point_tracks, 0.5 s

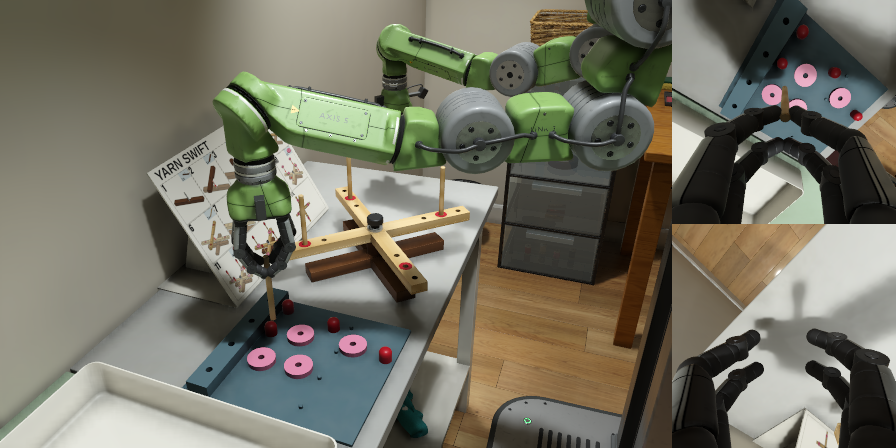R 150 -203 1539, 5 87 49, 41 43 -80, 45, tips 19 -30 147, 18 30 147, -18 30 146, -18 -30 146. L -108 62 940, 4 87 49, 98 -12 13, 5, tips 19 11 146, 18 -10 146, -18 -6 146, -18 5 146. Base. Camera 703, -5 -87 -49
0: (393.7, 97.8, 1.480)
1: (387.8, 139.4, 1.565)
2: (400.3, 147.6, 1.513)
3: (0.019, -0.030, 0.147)
4: (0.018, 0.030, 0.147)
5: (-0.018, 0.030, 0.146)
6: (-0.018, -0.030, 0.146)
10: (257.3, 193.5, 0.881)
11: (273.2, 261.5, 0.941)
12: (257.5, 263.6, 0.938)
13: (0.019, 0.011, 0.146)
14: (0.018, -0.010, 0.146)
15: (-0.018, -0.006, 0.146)
16: (-0.018, 0.005, 0.146)
base: (0.000, 0.000, 0.000)

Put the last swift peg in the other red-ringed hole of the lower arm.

6: (-0.018, -0.031, 0.146)
10: (329.0, 165.4, 0.927)
11: (339.6, 232.3, 0.985)
12: (327.4, 232.7, 0.986)
13: (0.019, 0.001, 0.142)
14: (0.018, 0.005, 0.140)
15: (-0.018, 0.007, 0.139)
16: (-0.018, -0.007, 0.139)
